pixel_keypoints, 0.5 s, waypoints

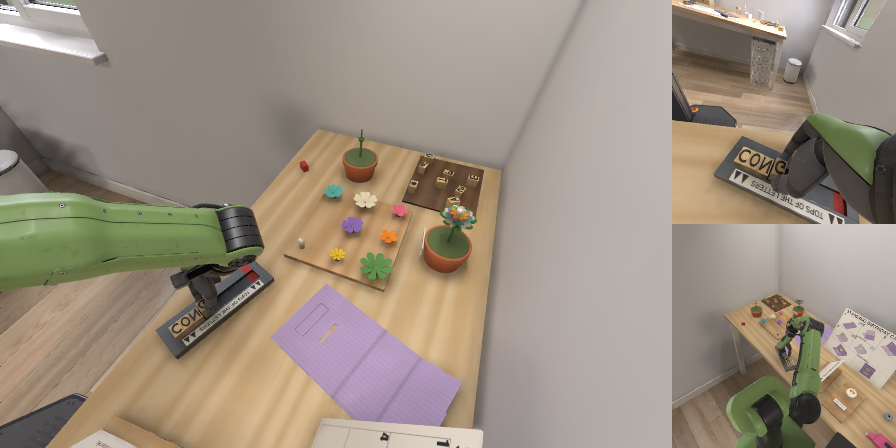R -244 144 585, -10 85 51, -72 -41 55, 12, tips 15 27 124, 16 64 125, 7 44 65, -10 42 58. Base. Camera 565, -1 -67 -74

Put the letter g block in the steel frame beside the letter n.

R357544495370623509365614497t501507498i501494499m500500500r500499501 B500500500
